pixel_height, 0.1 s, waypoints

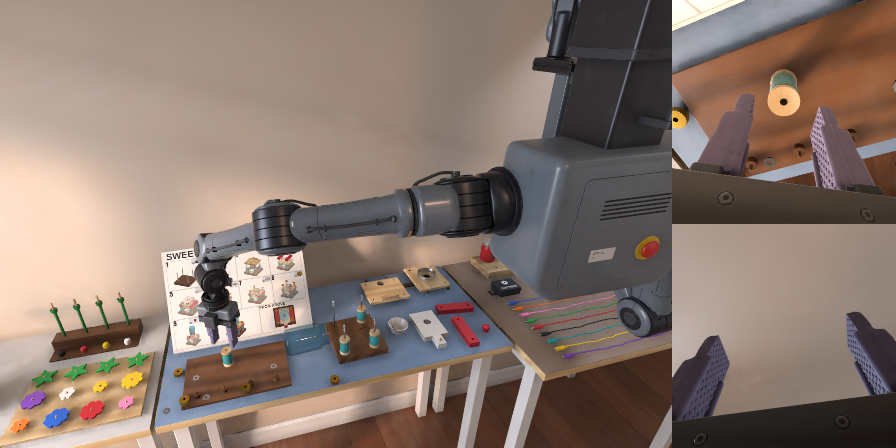R 598 372 1229, -27 -30 91, -87 49 -9, 94. L -324 749 811, 0 100 0, 96 0 -27, 47. Base. Camera 845, -1 44 90, 100 2 0

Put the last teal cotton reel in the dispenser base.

R521154472499501500500 L223338096499500501500 B500500500
